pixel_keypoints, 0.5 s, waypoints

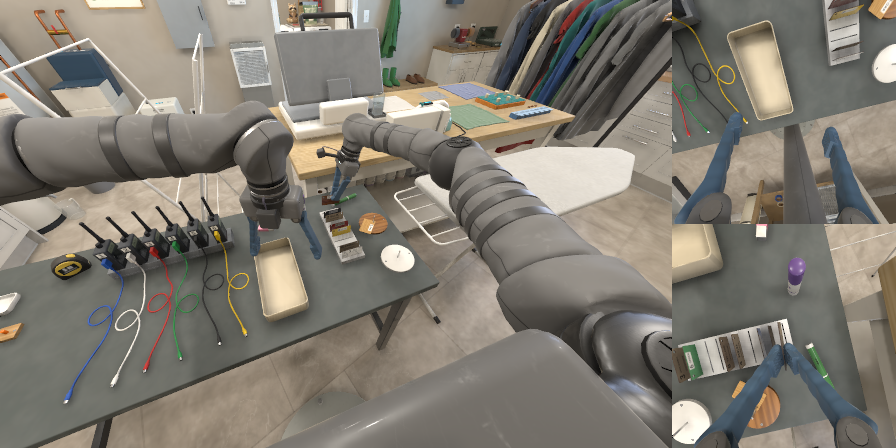R -4 -103 835, -28 71 65, -27 -71 65, 0. L -109 57 493, 0 69 72, 100 4 -4, 124. Camera 628, 0 -69 -72

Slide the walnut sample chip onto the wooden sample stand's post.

R521419489502459478502454481 L439477500
